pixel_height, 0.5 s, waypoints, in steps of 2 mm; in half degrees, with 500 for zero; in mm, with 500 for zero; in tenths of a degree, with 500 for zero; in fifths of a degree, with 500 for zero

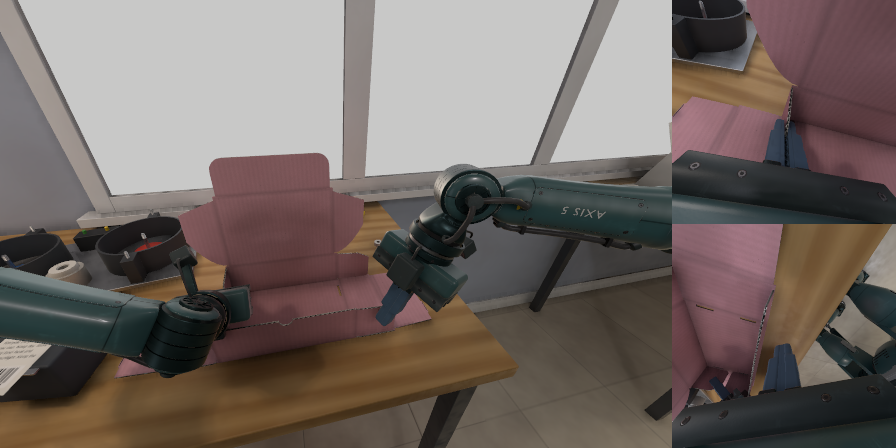R 76 308 260, -37 93 -7, 63 19 -76, 0. L -209 353 344, -21 55 81, 97 0 25, 2. Base. Head -12 30. Camera 1202, 0 50 87, 100 0 0

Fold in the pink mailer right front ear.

R385328417511469498500 L227300416498501500498 B500500500
